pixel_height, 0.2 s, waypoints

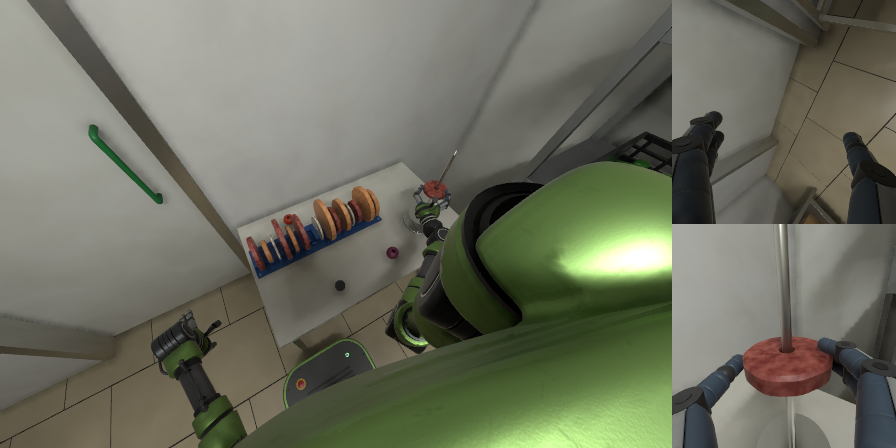R 403 687 630, 44 -1 90, 90 -3 -44, 84, tips 0 -51 145, 12 45 147, -12 56 146. L -486 879 137, -45 78 44, 54 63 -56, 126, tips 0 75 145, 12 -74 147, -12 -74 147. Base. Head -29 56. Camera 922, 0 83 56, 100 0 0

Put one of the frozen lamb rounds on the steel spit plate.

R424208120500500504485t500516500i500498500m500478500 L199329043500500500500 B500500500 E503502
